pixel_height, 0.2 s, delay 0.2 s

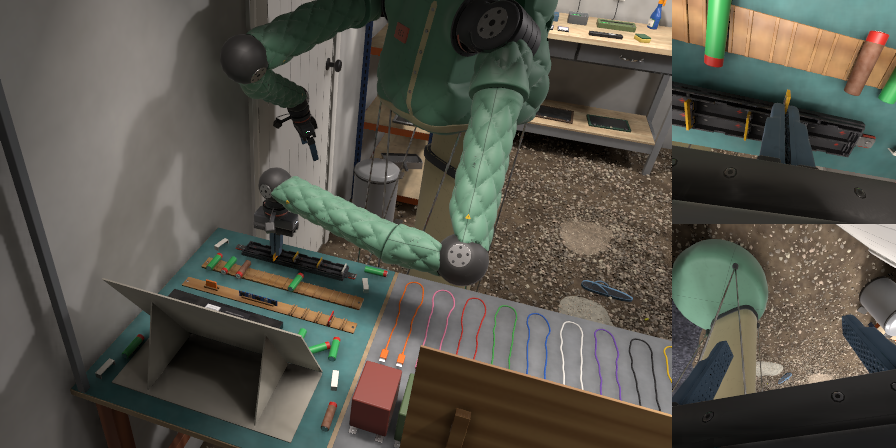R -42 918 1802, 24 96 15, -37 -6 93, 110. L -110 940 1227, 0 100 0, -95 0 31, 2. Base. Camera 1004, 3 57 82, 100 -6 0

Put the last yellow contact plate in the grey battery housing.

R309148086 L271240051501500501498 B500500500
